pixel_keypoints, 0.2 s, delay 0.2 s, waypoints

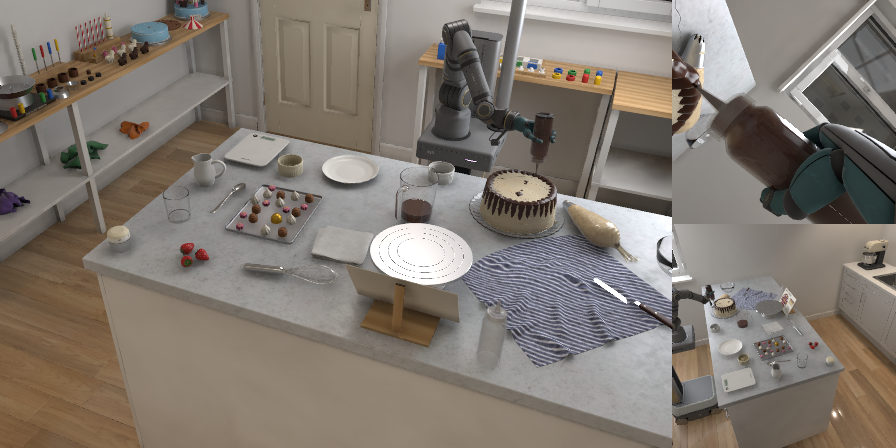R 643 -256 2003, 28 58 -76, 96 -15 24, 27, tips 13 20 103, 18 64 104, 3 55 104. Base. Camera 1162, 1 -82 -57

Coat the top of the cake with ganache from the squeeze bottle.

R681345504696373505706371503t500506499i499496500m500499500 B500500500
